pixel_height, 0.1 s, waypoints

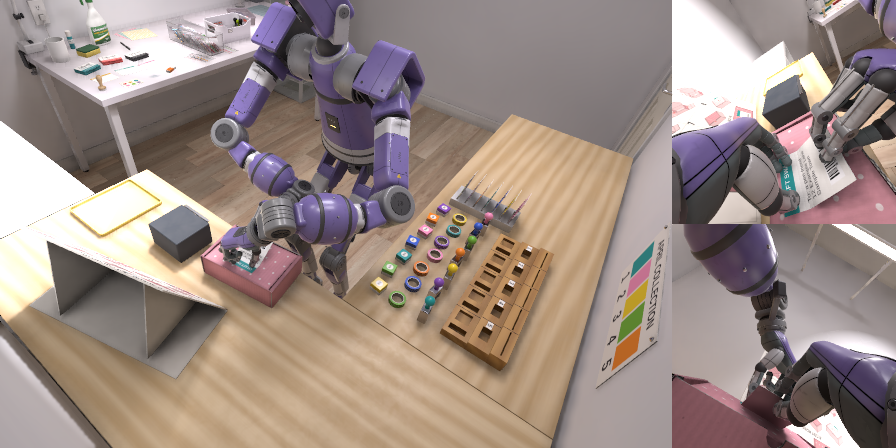R -135 741 706, -43 45 -78, -25 -89 -38, 0, tips 15 39 124, 24 52 126, 6 53 125, -10 43 56. L -166 756 642, 0 100 0, 95 0 -31, 31, tips 15 -24 124, 23 -70 125, 6 -70 125, -10 -40 66. Base. Camera 838, 6 69 72, 100 -9 0

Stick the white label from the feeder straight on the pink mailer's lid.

R258238097501500499501t500499500i500502500m500502500r500499501 L243261074500499499500t500499500i500501500m500500500r500500501 B500500500
